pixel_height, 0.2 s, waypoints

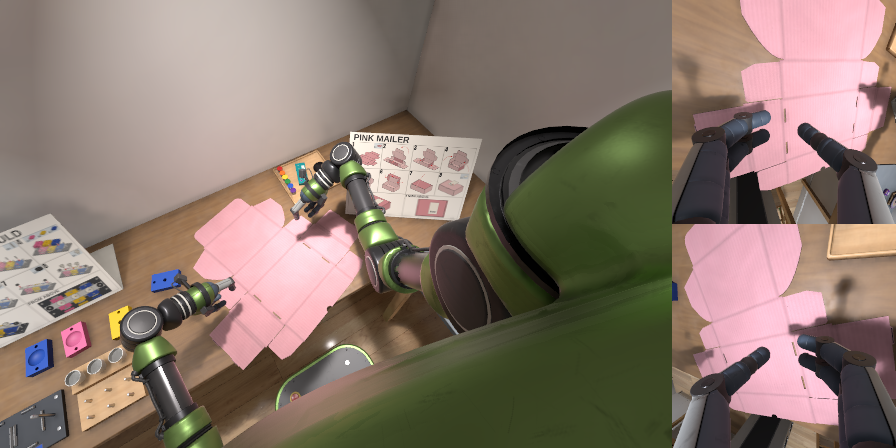R -105 799 492, -38 92 -13, 71 37 60, 30, tips 0 -24 145, 12 23 147, -12 23 147. L -308 799 229, 17 92 36, 69 -37 62, 30, tips 0 24 145, 12 -23 146, -12 -23 146. Base. Camera 932, 0 87 49, 100 0 0

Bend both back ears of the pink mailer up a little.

R303214122500500500501t500500500i500500500m500500500 L225294123500500500501t500500501i500499500m500499500 B500500500
